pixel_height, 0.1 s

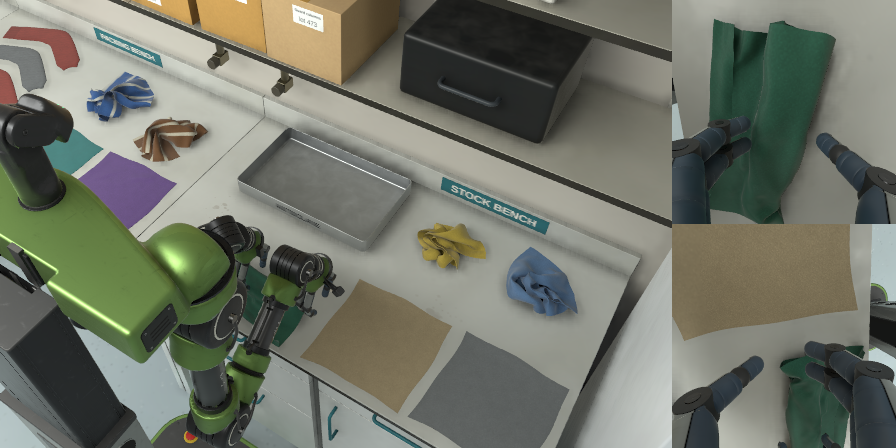R -60 1351 876, 1 100 1, -62 1 -79, 40, tips 0 -29 146, 12 28 147, -12 28 147. L -231 1395 987, -1 100 -2, 54 3 84, 65, tips 0 41 146, 12 -41 146, -12 -40 146. Base. Camera 1437, -1 77 64, 100 1 0

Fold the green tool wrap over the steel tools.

R317299086500500500499t500500500i500500500m500500500 L247265068500500500501t500500500i500500500m500499500 B500500500
